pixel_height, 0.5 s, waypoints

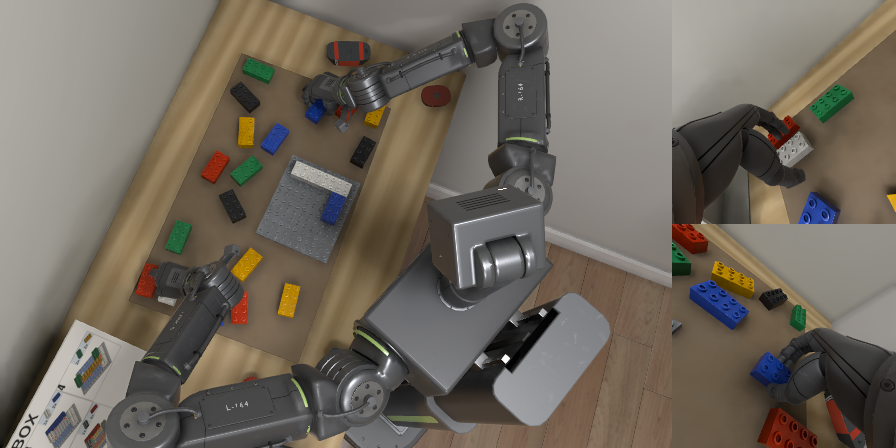R 92 1318 645, 0 100 0, -81 0 58, 27, tips 13 19 104, 20 58 105, 6 58 105, -8 35 48, -18 34 43. L -176 1283 246, 1 100 0, 95 -1 -33, 51, tips 12 -7 104, 19 -71 106, 5 -71 105, -8 -34 55, -18 -33 50. Base. Camera 1346, 9 96 27, 100 -10 0

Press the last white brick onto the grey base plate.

R318106028500500500485t501513497i499493498m500493498r500501499l500501500 L168287052500499501499t500500500i500500500m500500500r500501500l500500500 B500500500
